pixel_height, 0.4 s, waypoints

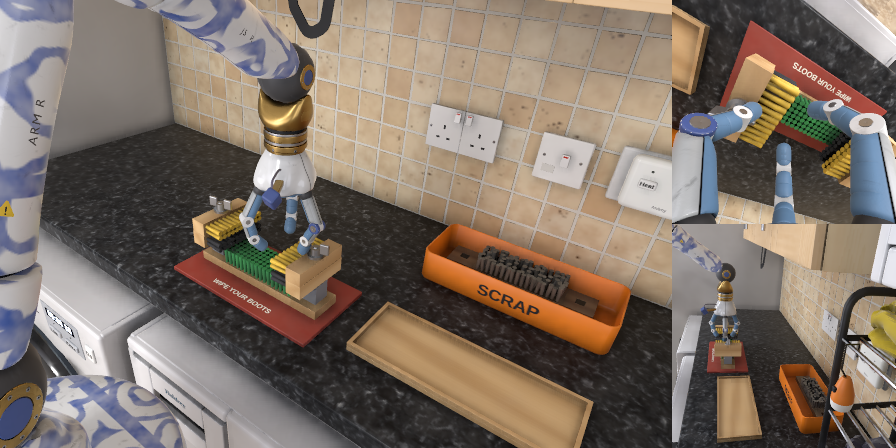R -55 402 621, 0 100 0, -81 0 59, 55, tips 0 -35 146, 31 18 146, -31 18 147. Base. Camera 526, 3 51 86, 100 -6 0

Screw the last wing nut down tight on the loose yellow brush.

R283233134501499500529t500486500i514508500m486509500 B500500500
